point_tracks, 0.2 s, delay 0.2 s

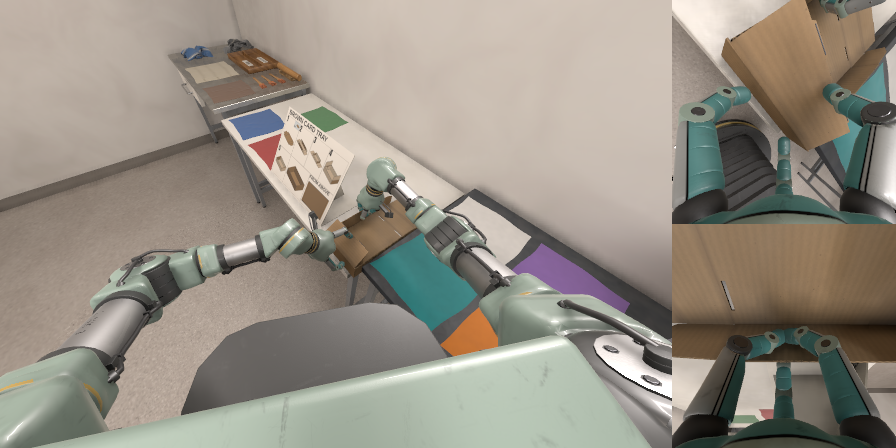R 110 -38 865, -11 49 86, -99 4 -15, 0, tips 0 -5 145, 6 3 145, -10 5 145. L 6 80 728, 49 20 85, 64 -74 -20, 87, tips 0 56 146, 43 -25 147, -43 -25 147. Base. Head -10 52. Camera 1501, 0 -61 -79
0: (371.2, 194.4, 0.761)
1: (366.0, 213.0, 0.866)
2: (360.9, 213.2, 0.863)
3: (0.000, -0.005, 0.145)
4: (0.006, 0.003, 0.145)
5: (-0.010, 0.005, 0.145)
10: (316.3, 243.3, 0.625)
11: (347.7, 235.7, 0.717)
12: (326.5, 259.4, 0.738)
13: (0.000, 0.056, 0.146)
14: (0.043, -0.025, 0.147)
15: (-0.043, -0.025, 0.147)
base: (0.000, 0.000, 0.000)
head: (-0.175, 0.908)

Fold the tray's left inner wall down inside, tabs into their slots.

0: (371.2, 194.6, 0.761)
1: (368.0, 213.1, 0.868)
2: (358.8, 213.4, 0.862)
3: (0.000, 0.013, 0.133)
4: (-0.018, -0.011, 0.126)
5: (0.013, -0.008, 0.128)
10: (323.3, 238.8, 0.633)
11: (349.9, 236.9, 0.733)
12: (329.0, 257.7, 0.741)
13: (0.000, 0.049, 0.146)
14: (0.040, -0.023, 0.147)
15: (-0.039, -0.022, 0.147)
